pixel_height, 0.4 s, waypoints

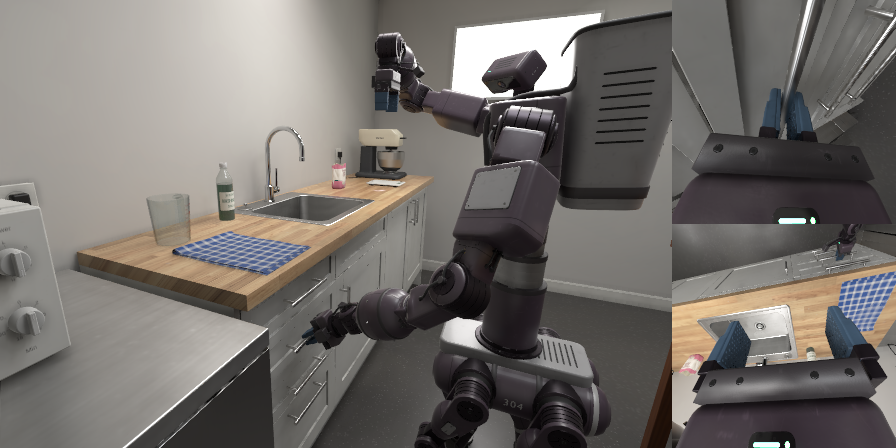R 158 -66 1143, 0 100 0, -43 0 -90, 94. L -76 608 926, -75 57 35, 51 82 -25, 12. Camera 643, 0 26 96, 100 -1 0

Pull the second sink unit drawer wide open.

R386106710500500500500 L359350037497501494488
